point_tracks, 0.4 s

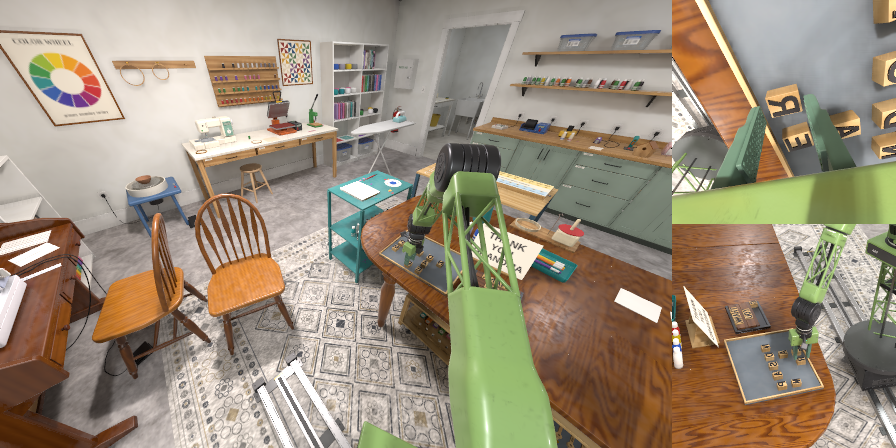R 378 195 1159, 0 80 59, 76 -39 52, 43. Base. Camera 879, 0 -81 -59
0: (412.8, 243.2, 1.087)
1: (404.5, 263.6, 1.142)
2: (411.6, 257.8, 1.175)
base: (0.000, 0.000, 0.000)

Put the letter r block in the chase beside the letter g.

0: (412.2, 245.4, 1.096)
1: (404.0, 265.5, 1.151)
2: (411.1, 259.7, 1.183)
